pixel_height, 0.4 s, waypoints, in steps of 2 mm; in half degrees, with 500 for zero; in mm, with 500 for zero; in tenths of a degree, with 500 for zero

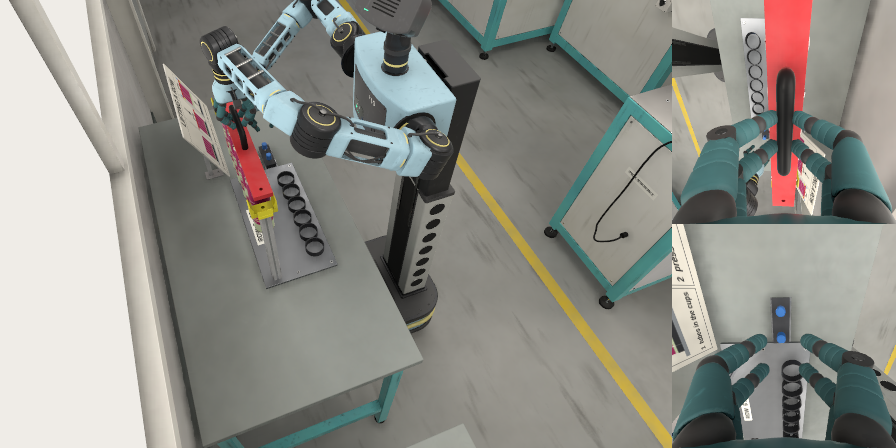R -261 1161 1286, 1 100 0, 93 -1 36, 34, tips 19 -25 131, 19 25 131, -19 25 131, -19 -25 131. L -260 845 951, 1 100 2, -93 1 -37, 11, tips 18 15 129, 19 -13 130, -19 -13 130, -19 14 130. Base. Camera 2079, 0 81 59, 100 0 0

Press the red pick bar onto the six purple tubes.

R267147418500500501499t500500500i500499500m500499500r500500500 L236127603500501501489t500479489i500532480m500532480r500467479 B501501500
